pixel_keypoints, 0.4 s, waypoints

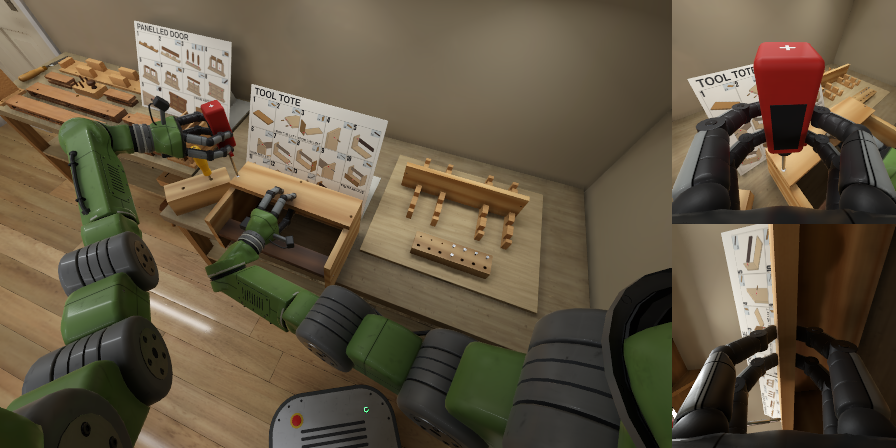R -130 -68 807, 40 -68 61, -5 65 76, 9, tips 19 -12 146, 18 13 145, -18 13 145, -18 -12 145. L -269 -212 729, 83 -20 53, 49 72 -49, 35, tips 19 25 146, 18 -25 145, -18 -24 144, -18 27 146. Base. Camera 1561, 0 -56 -83

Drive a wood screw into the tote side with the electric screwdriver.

R425506502451455507450464498t500534479i500453463m500455466r500546464 L332371504389375508385361498t499461479i500550470m500547472r500448467 B500500500
